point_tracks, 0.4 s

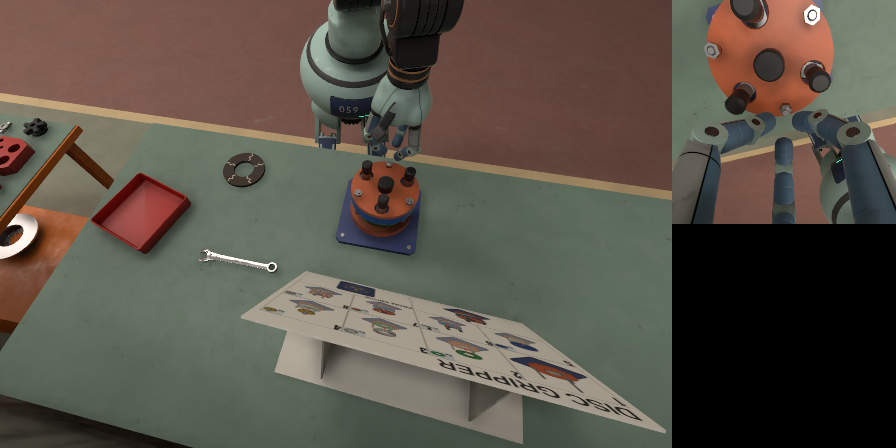R 107 -143 588, 2 48 88, -52 -75 42, 19, tips 0 -17 146, 15 8 147, -15 9 146. Base. Camera 614, -2 -48 -88
0: (402.8, 92.8, 0.482)
1: (398.3, 153.4, 0.580)
2: (386.0, 140.1, 0.596)
3: (0.000, -0.017, 0.146)
4: (0.015, 0.008, 0.147)
5: (-0.015, 0.009, 0.146)
base: (0.000, 0.000, 0.000)

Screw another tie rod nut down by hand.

0: (406.6, 92.8, 0.470)
1: (405.5, 149.5, 0.573)
2: (384.3, 146.1, 0.578)
3: (0.000, -0.017, 0.147)
